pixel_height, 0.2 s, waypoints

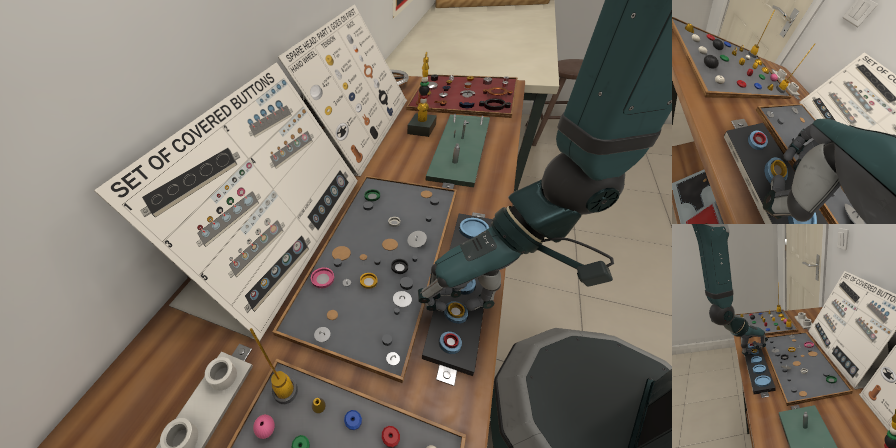R 124 456 282, -6 100 -7, -100 -6 -2, 16, tips 18 25 107, 17 69 108, 7 44 73. Camera 474, -8 68 73, 99 12 0

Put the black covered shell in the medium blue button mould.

R454305025500500500499t499500500i500500500m500500500
